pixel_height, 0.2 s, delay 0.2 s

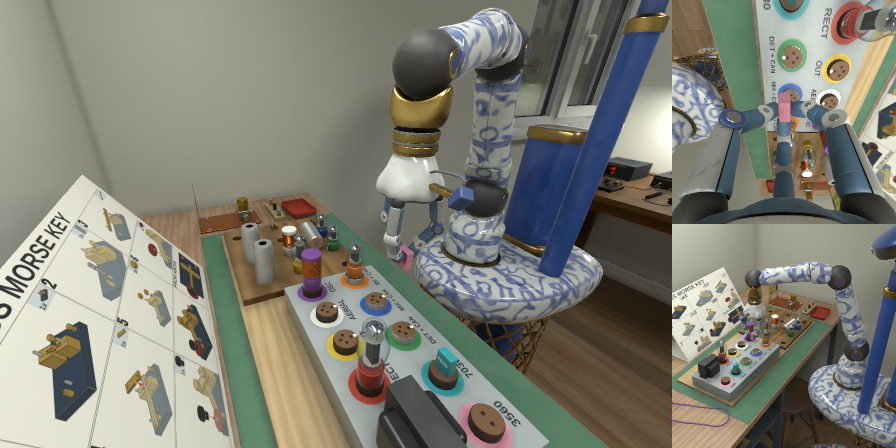R 105 236 401, 1 100 1, -100 0 7, 8, tips 0 -13 146, 13 7 147, -8 5 146. Base. Camera 434, 1 44 90, 100 -1 0

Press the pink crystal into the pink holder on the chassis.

R445295183500500500492t501510495i488489492m508496496 B500500500
